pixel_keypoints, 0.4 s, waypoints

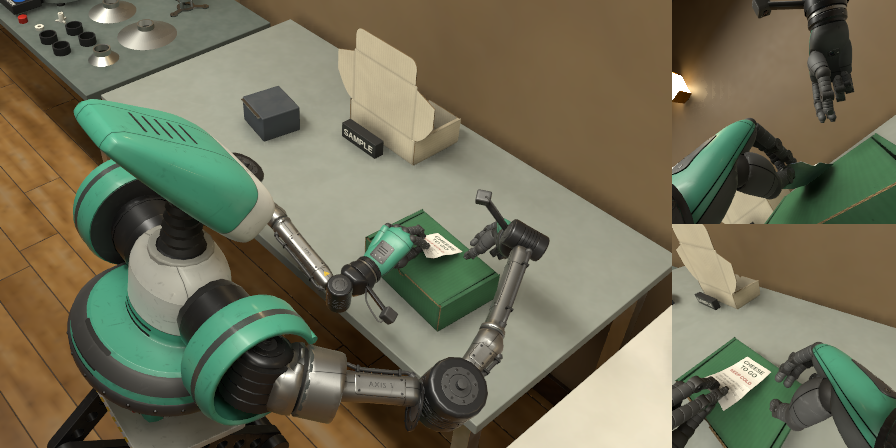R 275 51 1614, -52 43 74, 57 -47 68, 23, tips 15 28 124, 24 65 125, 6 66 125, -10 40 66, -21 39 60. L 175 43 1660, 59 -6 81, -42 83 37, 0, tips 15 -39 123, 24 -50 125, 6 -50 123, -10 -43 56, -22 -41 51. Base. Camera 2066, 1 -73 -68

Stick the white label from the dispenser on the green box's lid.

R660488522615535519626518521t500500500i500500500m500500500r501500500l500500501 L548550505t502491497i498505498m500505497r500501500l500500500 B500500500
